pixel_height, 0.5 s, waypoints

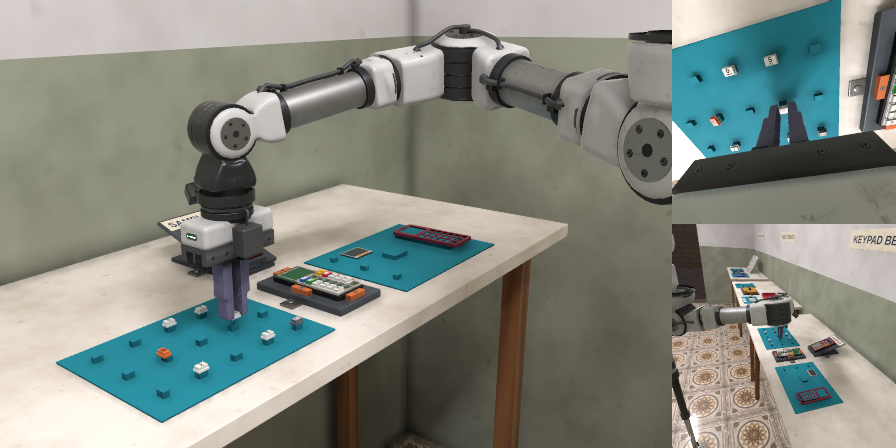R -135 352 816, 0 100 0, 64 0 77, 12. Base. Camera 386, 0 29 96, 100 1 0

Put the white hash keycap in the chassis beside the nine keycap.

R285269067500500500498
